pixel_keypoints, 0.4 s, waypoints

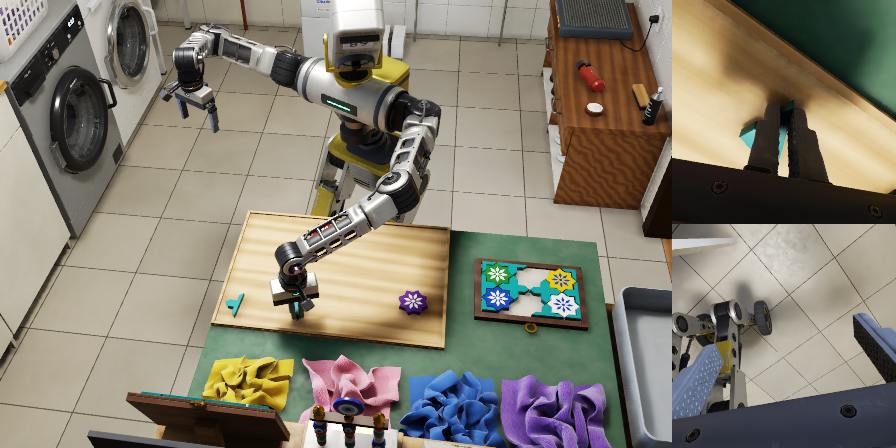R -395 -299 1993, 3 69 72, -81 -40 42, 110. L -97 222 1711, 3 69 72, -98 18 -13, 9. Base. Camera 1413, -3 -69 -72

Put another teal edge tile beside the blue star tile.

R356294500 L458578491458624492465622492 B501500499
